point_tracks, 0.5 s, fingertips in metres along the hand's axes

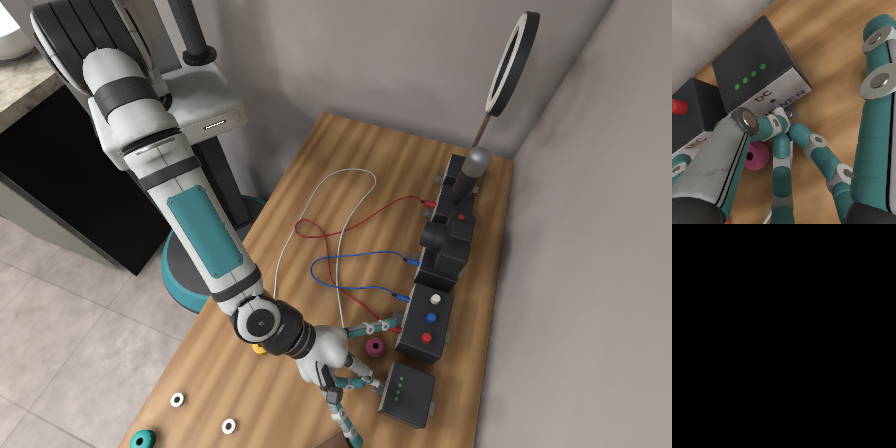R 51 281 609, 69 58 43, -63 19 76, 6, tips 0 -8 144, 97 -32 141, 9 8 146, -9 8 146, -104 -34 137. Camera 719, -1 -53 -85
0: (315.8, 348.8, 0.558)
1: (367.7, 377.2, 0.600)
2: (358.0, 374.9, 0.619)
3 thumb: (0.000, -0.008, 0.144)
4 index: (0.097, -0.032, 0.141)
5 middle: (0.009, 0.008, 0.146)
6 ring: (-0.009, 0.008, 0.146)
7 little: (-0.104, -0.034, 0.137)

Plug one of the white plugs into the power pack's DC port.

0: (321.0, 350.0, 0.558)
1: (371.9, 378.4, 0.600)
2: (364.3, 376.7, 0.616)
3 thumb: (0.000, -0.008, 0.145)
5 middle: (0.005, 0.007, 0.145)
6 ring: (-0.005, 0.007, 0.145)
